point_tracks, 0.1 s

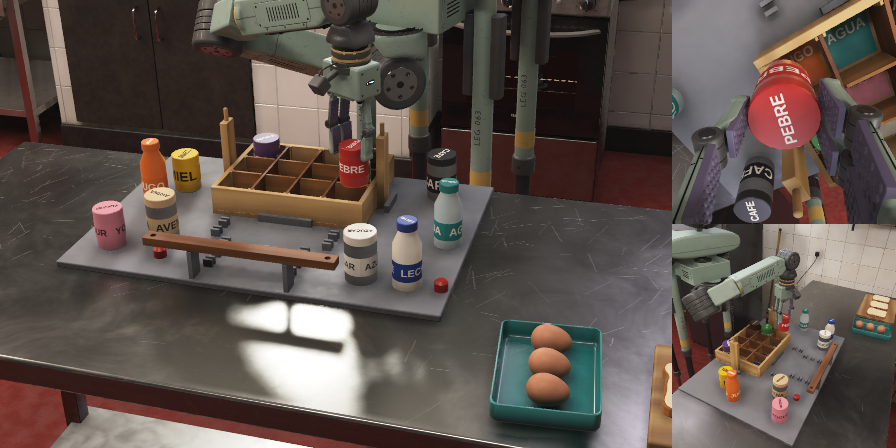R 29 -132 1744, 3 89 46, -69 -32 66, 48. Base. Camera 1738, -3 -88 -47
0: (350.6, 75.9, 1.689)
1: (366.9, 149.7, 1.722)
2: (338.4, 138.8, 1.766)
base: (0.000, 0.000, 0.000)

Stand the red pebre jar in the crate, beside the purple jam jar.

0: (326.9, 66.8, 1.712)
1: (339.2, 139.7, 1.746)
2: (319.8, 128.9, 1.790)
